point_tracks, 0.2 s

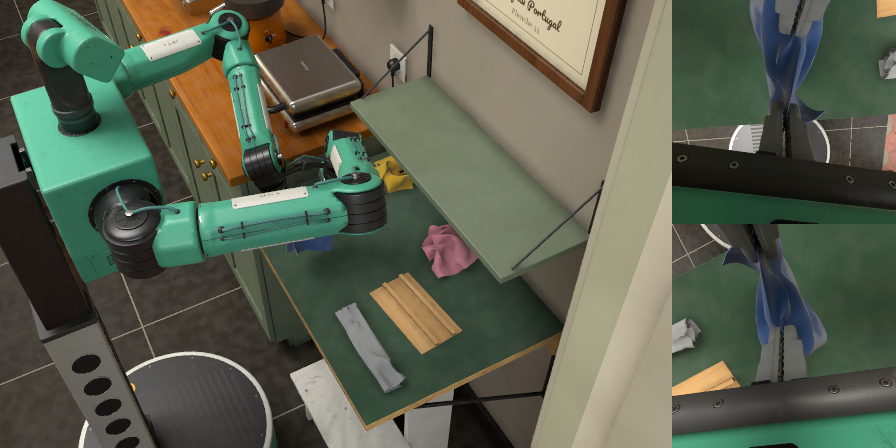R -25 -28 1879, -20 72 66, -23 -69 68, 2. L -106 -9 1865, 30 62 73, 22 70 -68, 4. Base. Camera 1504, -5 -69 -72
0: (334.8, 174.7, 1.800)
1: (326.0, 214.9, 1.872)
2: (324.0, 208.7, 1.887)
10: (274.6, 187.5, 1.777)
11: (292.9, 222.8, 1.857)
12: (291.0, 216.0, 1.873)
base: (0.000, 0.000, 0.000)

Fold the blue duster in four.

0: (336.0, 174.1, 1.794)
1: (326.2, 213.0, 1.869)
2: (325.3, 206.9, 1.884)
10: (274.3, 182.1, 1.783)
11: (292.1, 217.5, 1.862)
12: (291.5, 211.6, 1.876)
